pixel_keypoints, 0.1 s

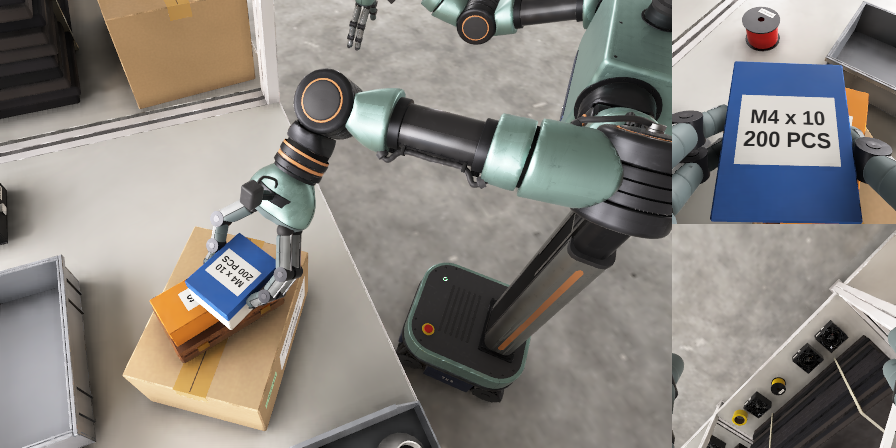R 79 -549 1323, -5 55 83, -40 75 -52, 126, tips 0 -75 146, 12 74 147, -12 74 147. L -121 64 579, -50 84 22, -77 -55 32, 64, tips 0 43 146, 12 -39 146, -12 -39 147. Camera 1958, 5 -55 -83

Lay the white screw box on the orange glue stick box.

R531149500536188500517230500 L433446507365531515396587516t500486498i500511498m500511499
